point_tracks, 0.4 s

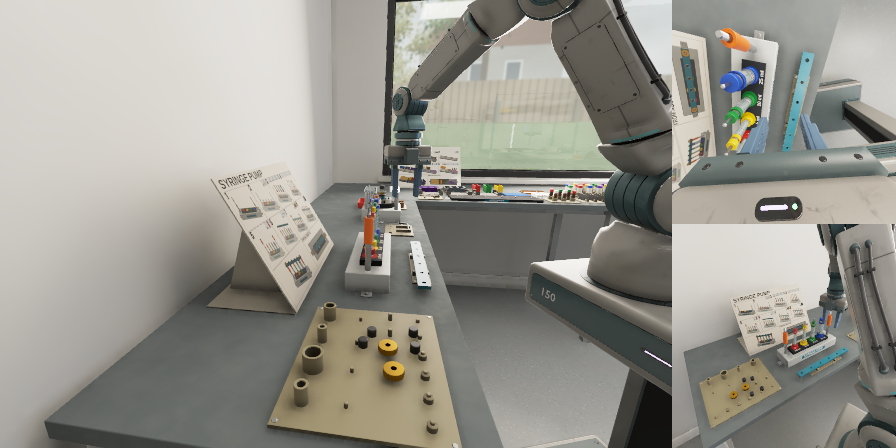R 184 -84 848, 1 97 26, 100 -3 9, 46. Camera 338, -1 -96 -26
0: (406.8, 144.6, 0.818)
1: (392.3, 191.6, 0.846)
2: (416.6, 191.1, 0.851)

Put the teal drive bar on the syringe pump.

0: (421.7, 177.8, 0.792)
1: (405.7, 224.3, 0.827)
2: (432.0, 225.1, 0.818)
